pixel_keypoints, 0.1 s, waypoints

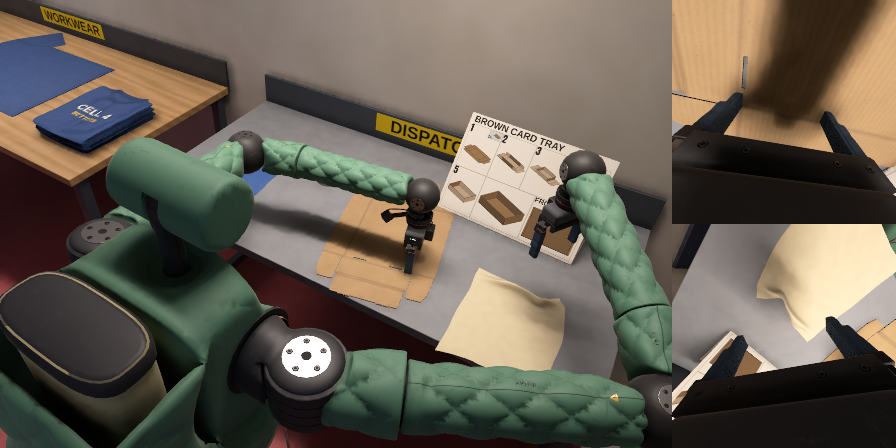R 508 48 1261, -2 76 65, -89 28 -35, 110. L 213 86 1494, -2 76 65, 32 -62 72, 109. Base. Camera 1054, 2 -76 -65

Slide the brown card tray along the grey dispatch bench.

R731469501736517500694541501 L581501506580525508570574504 B500500500
